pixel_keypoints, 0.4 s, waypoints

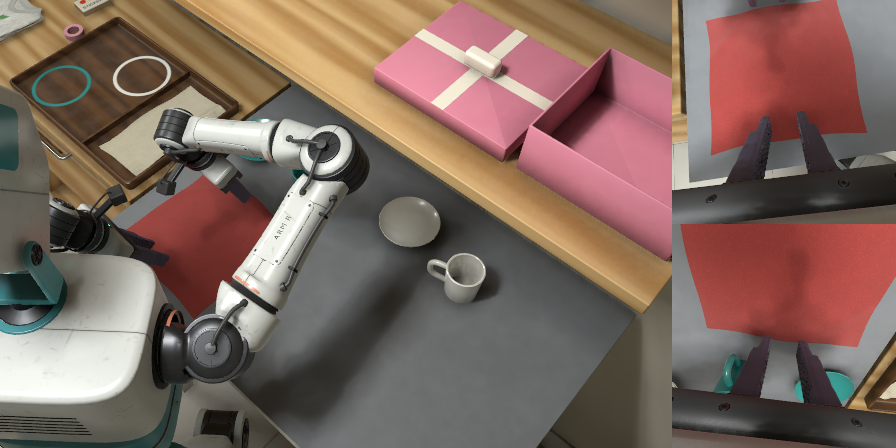R -198 -69 1353, 25 33 91, -71 -58 40, 35. L -341 53 1270, 35 21 91, 71 57 -41, 35. Camera 1140, -1 -57 -82

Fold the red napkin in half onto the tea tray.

R381435531413480529395457528 L285544534333573532316548531
